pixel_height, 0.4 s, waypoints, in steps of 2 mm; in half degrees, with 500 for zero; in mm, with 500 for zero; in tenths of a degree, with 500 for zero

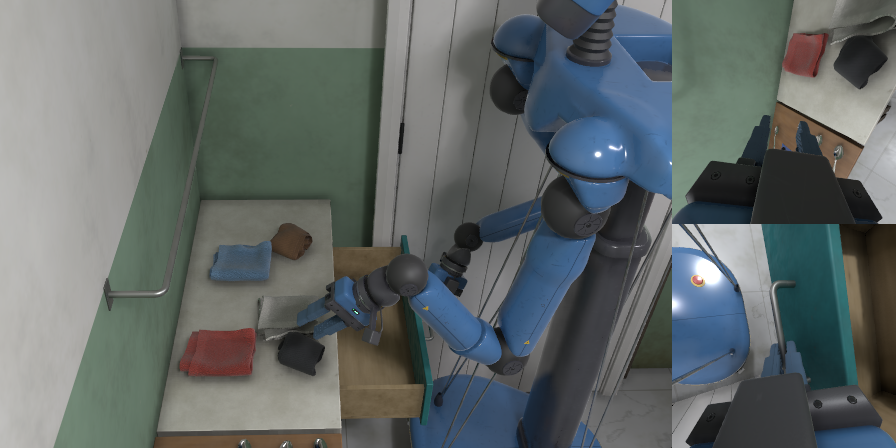R 267 1324 1329, -42 83 -37, -89 -46 -4, 10. L -28 995 959, -77 64 6, 64 77 3, 39. Base. Camera 2014, 1 62 79, 100 -2 0

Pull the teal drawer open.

R430311343498500496510 L311323510 B500500500
